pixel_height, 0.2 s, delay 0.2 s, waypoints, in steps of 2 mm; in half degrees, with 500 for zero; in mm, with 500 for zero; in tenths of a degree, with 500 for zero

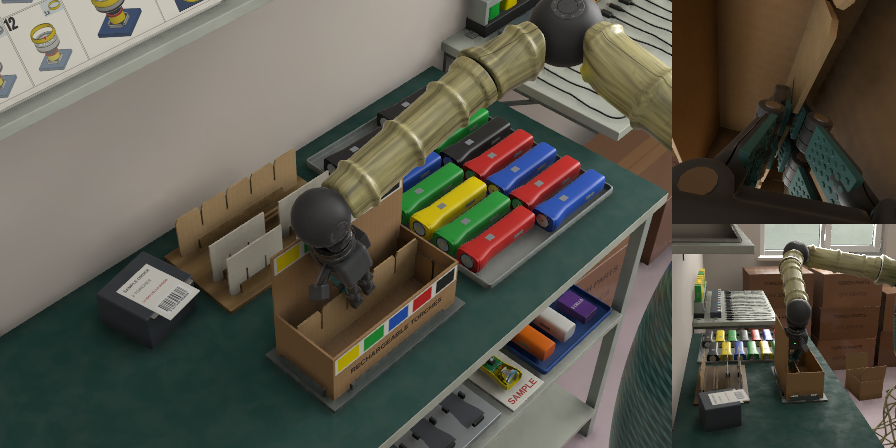R 26 1220 1127, 24 94 25, -71 -1 71, 2. Base. Camera 2108, -1 69 72, 100 1 0

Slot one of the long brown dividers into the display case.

R357292440500500500508 B500500500
